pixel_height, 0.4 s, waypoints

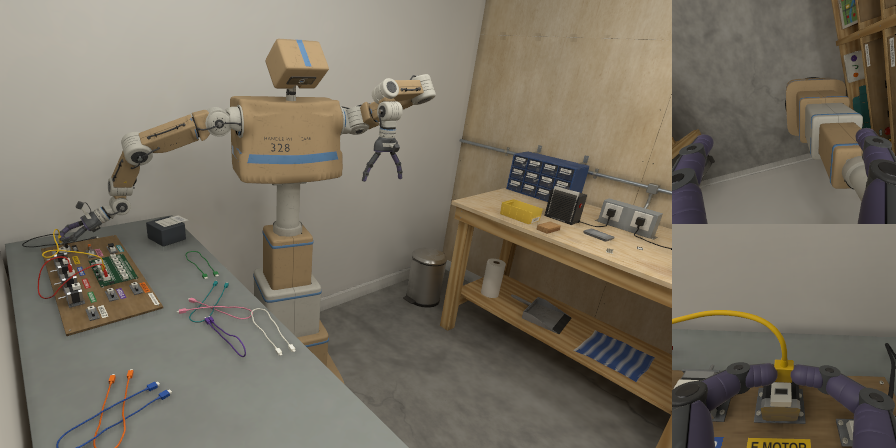R -959 711 1427, -73 41 -54, -60 0 80, 10, tips 0 -14 129, 0 13 130. L 199 437 1539, 0 100 0, -92 0 -38, 126, tips 0 75 146, 0 -74 147. Base. Camera 814, 2 38 92, 100 -6 0

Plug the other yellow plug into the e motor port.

R059241092500498499490t500515490i500475482 L382176377500500500500 B500500501
